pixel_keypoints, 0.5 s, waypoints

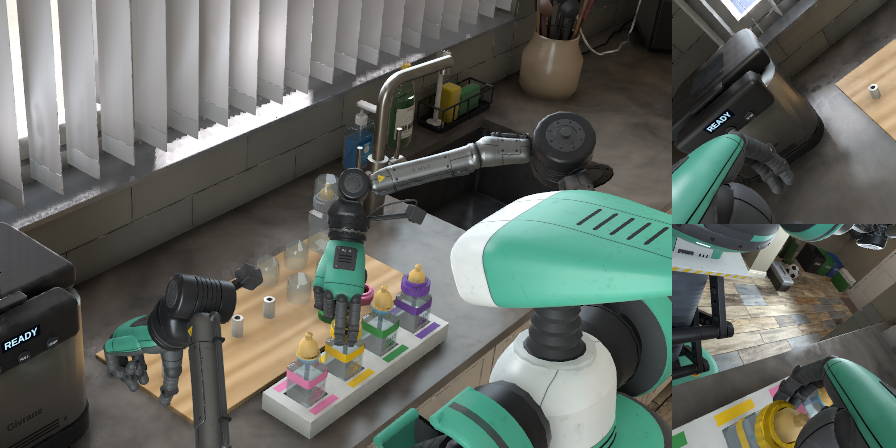R 17 162 1716, -7 86 51, -11 50 -86, 42, tips 13 18 124, 25 74 125, 7 75 125, -10 43 56, -22 42 51. L -235 208 1396, -6 86 51, 77 37 -52, 34, tips 15 -22 124, 23 -71 125, 6 -71 125, -10 -40 66, -22 -39 59. Base. Camera 1131, 7 -86 -51

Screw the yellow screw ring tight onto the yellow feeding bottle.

R517546496509623498512663494t501493500i500507500m500507500r500499502l500499502 L314626500t500501500i500500500m500500500r500500500l500500500 B500500500
